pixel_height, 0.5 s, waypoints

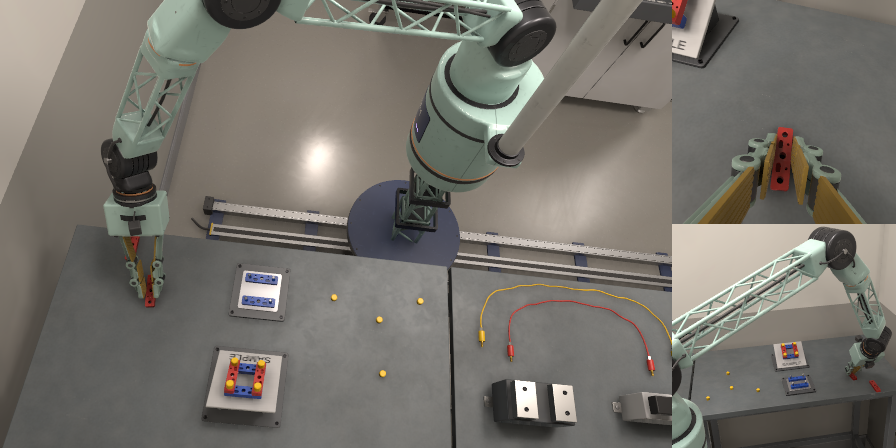R -320 1194 367, 4 79 -61, -100 0 -6, 21. Base. Camera 1226, 11 90 42, 99 -12 0

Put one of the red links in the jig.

R149283052500500500479
